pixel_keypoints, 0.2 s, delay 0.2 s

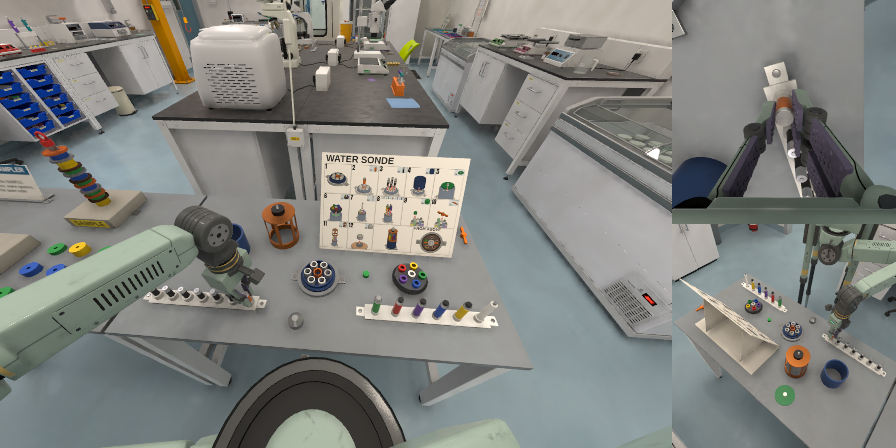R -232 181 571, 0 70 71, -33 67 -66, 16. Base. Camera 581, 0 -71 -71

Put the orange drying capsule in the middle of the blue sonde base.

R391559478410595473404606490 B500500500
